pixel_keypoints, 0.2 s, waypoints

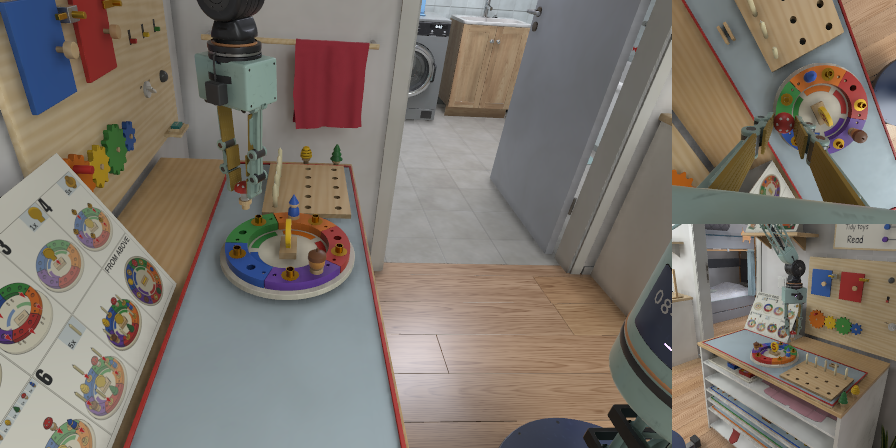R -184 -85 877, -5 84 54, 84 33 -43, 40. Base. Camera 557, 6 -85 -52

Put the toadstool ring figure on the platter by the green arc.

R401367502395447498414457502 B500500500
